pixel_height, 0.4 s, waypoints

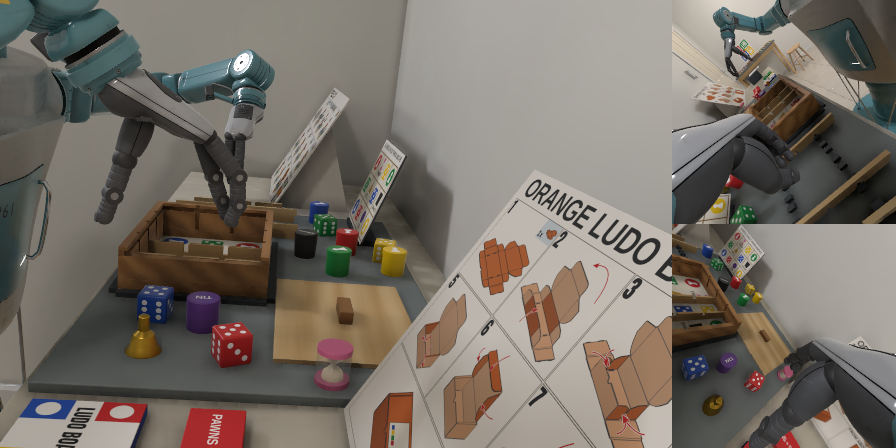R -147 162 584, 0 100 0, 91 0 41, 96, tips 15 -12 123, 21 106 124, 4 106 125. L -171 239 1163, 0 100 -2, -7 2 100, 13, tips 15 -33 124, 21 -60 126, 4 -60 126. Base. Camera 347, 3 26 96, 99 -10 0

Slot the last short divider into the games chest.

R168210185500500500500 L238183075497506503499t500500500i500501500m500500500 B500500500
